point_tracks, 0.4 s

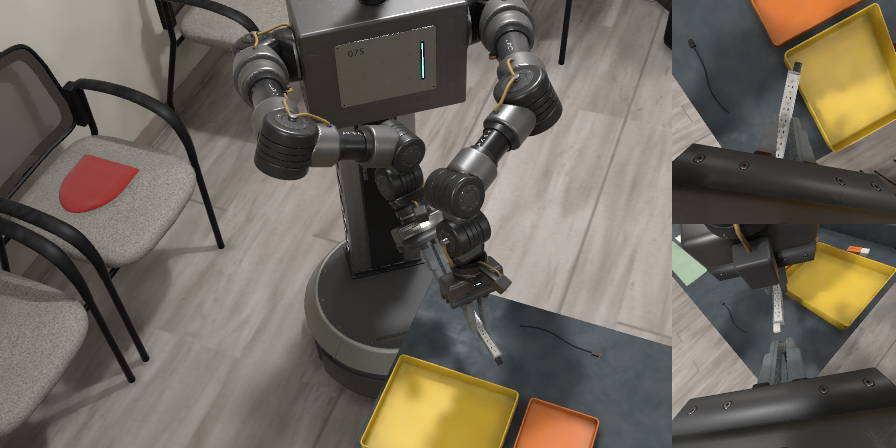R 210 99 1691, 42 91 5, -87 42 -25, 9. L 268 185 1624, 21 83 52, -91 37 -21, 16. Camera 1483, -10 -66 -75
0: (416.7, 217.8, 1.685)
1: (448.3, 270.2, 1.695)
2: (435.9, 276.6, 1.687)
10: (469.0, 270.6, 1.561)
11: (469.1, 325.3, 1.620)
12: (485.7, 317.9, 1.627)

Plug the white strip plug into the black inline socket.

0: (388.7, 235.6, 1.684)
1: (429.8, 280.3, 1.695)
2: (423.0, 286.6, 1.687)
10: (472.1, 267.0, 1.569)
11: (471.5, 322.6, 1.623)
12: (481.9, 320.6, 1.624)
